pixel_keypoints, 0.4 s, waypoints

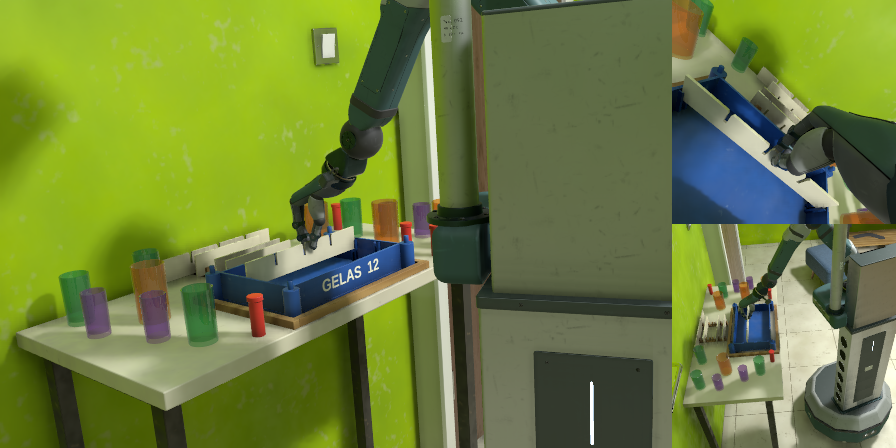R -50 33 1377, 1 96 26, -76 -17 63, 0, tips 15 40 124, 21 53 126, 5 54 125. Base. Camera 411, -8 -97 -22

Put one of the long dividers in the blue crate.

R473449503478542503470539503t502519492i499486494m500494497 B500500500
